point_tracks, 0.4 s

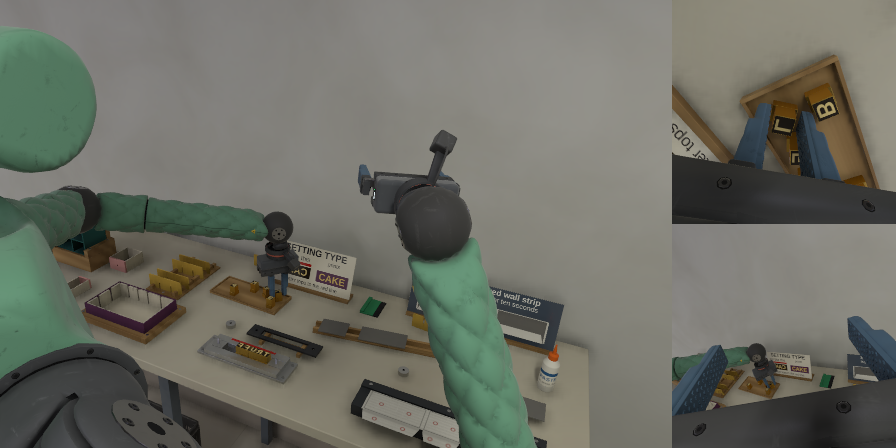R 102 -76 791, -6 -36 93, 99 6 9, 110. L -169 198 1479, -4 90 43, -91 15 -40, 25. Camera 859, 4 -90 -43
0: (416.3, 199.0, 0.680)
1: (359.2, 171.4, 0.786)
2: (440.8, 177.5, 0.797)
10: (276.7, 254.5, 1.428)
11: (269.7, 292.1, 1.470)
12: (284.4, 288.9, 1.488)

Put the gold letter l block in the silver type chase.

0: (416.2, 199.2, 0.680)
1: (359.1, 171.4, 0.785)
2: (440.7, 177.5, 0.797)
10: (276.8, 256.2, 1.430)
11: (269.9, 293.6, 1.473)
12: (284.6, 290.5, 1.490)
